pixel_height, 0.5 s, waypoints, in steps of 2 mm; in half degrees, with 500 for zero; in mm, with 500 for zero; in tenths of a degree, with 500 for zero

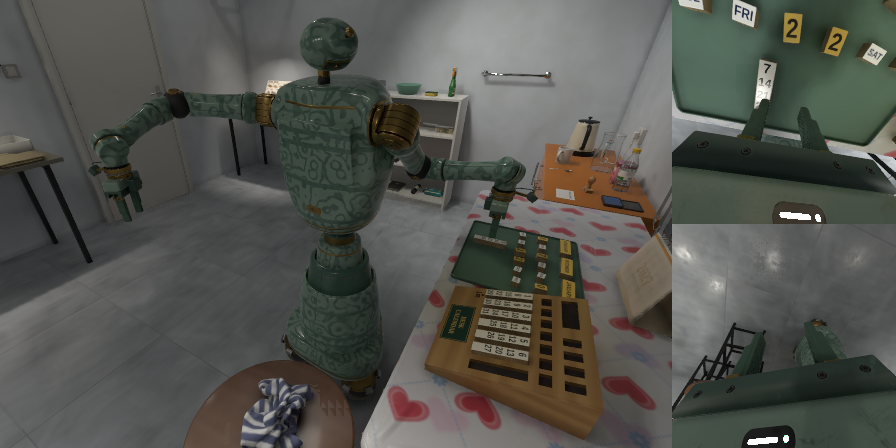R -631 445 890, 0 100 0, -1 0 100, 55. L 526 543 936, 1 100 -1, -49 -1 -87, 41. Base. Camera 1369, 0 48 88, 100 1 0

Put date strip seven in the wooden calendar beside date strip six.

R132212462 L491231402502500501500
